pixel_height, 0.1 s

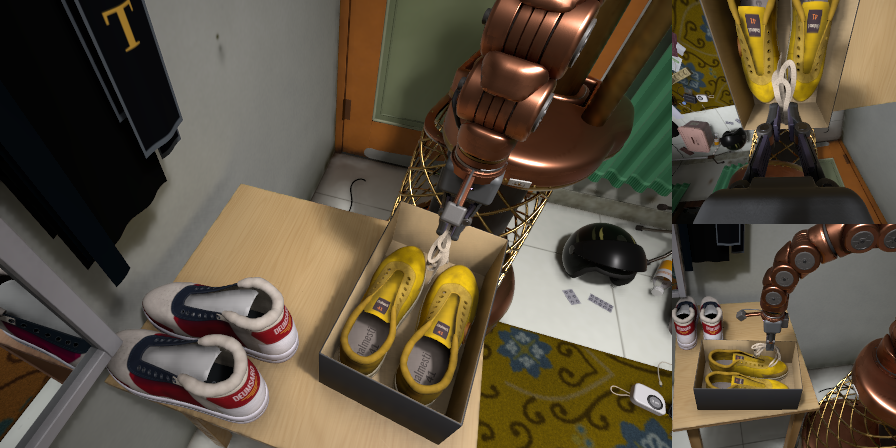R 192 452 375, 0 100 0, -90 0 44, 8. Camera 677, 2 77 64, 100 -3 0

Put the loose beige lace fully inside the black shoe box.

R448229219500500500497
